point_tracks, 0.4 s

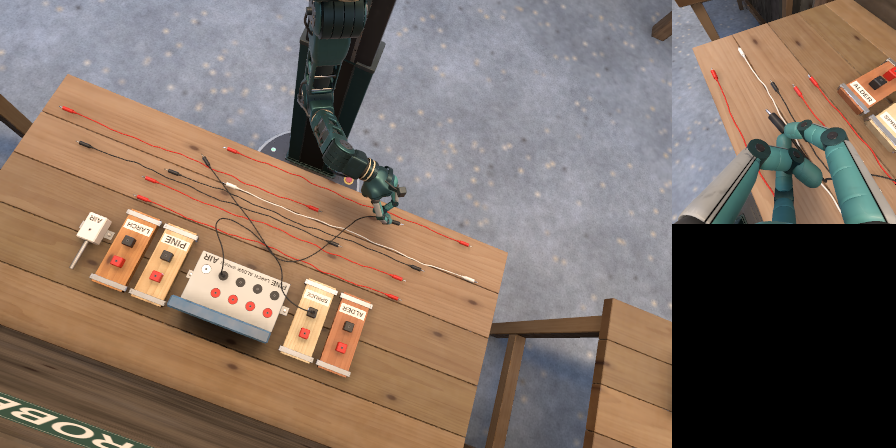R 149 -18 1128, 32 75 57, -94 33 10, 15, tips 0 29 106, 8 5 150, -8 4 150. Base. Camera 1194, 16 -27 -95
0: (377.1, 181.5, 1.060)
1: (394.6, 214.5, 1.126)
2: (382.5, 218.7, 1.130)
3: (0.000, 0.029, 0.106)
4: (0.008, 0.005, 0.150)
5: (-0.008, 0.004, 0.150)
base: (0.000, 0.000, 0.000)

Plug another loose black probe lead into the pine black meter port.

0: (360.8, 192.6, 1.018)
1: (361.1, 235.5, 1.069)
2: (354.0, 236.3, 1.062)
4: (-0.002, 0.000, 0.144)
5: (0.002, -0.001, 0.144)
